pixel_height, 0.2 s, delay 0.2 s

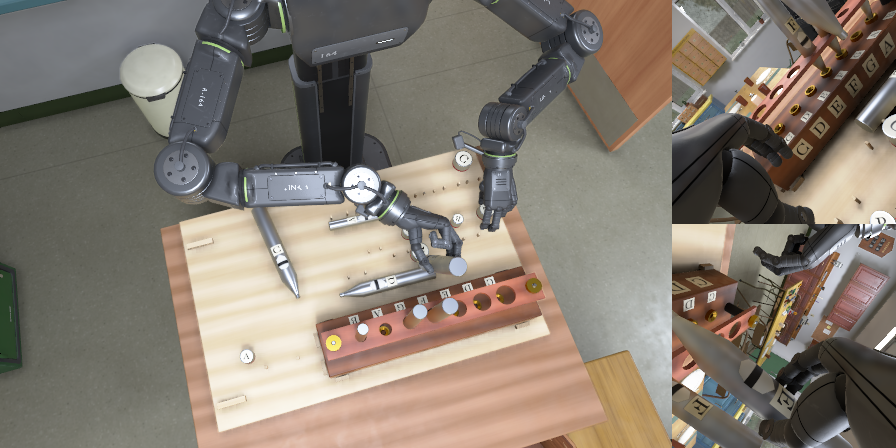R 178 862 228, 30 33 -89, 94 5 34, 25, tips 13 19 104, 20 57 105, 6 58 105, -8 34 48, -18 34 44. L 304 989 370, 3 99 -16, -4 16 99, 47, tips 12 -10 105, 20 -69 106, 6 -70 105, -8 -33 55, -18 -32 50. Base. Camera 1133, -1 94 33, 100 1 0

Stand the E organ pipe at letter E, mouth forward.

R473289279469507485485t502519494i498490497m499492497r500500500l500500500 L483212144500500500501t500500500i500500500m500500500r500500500l500500500 B500500500
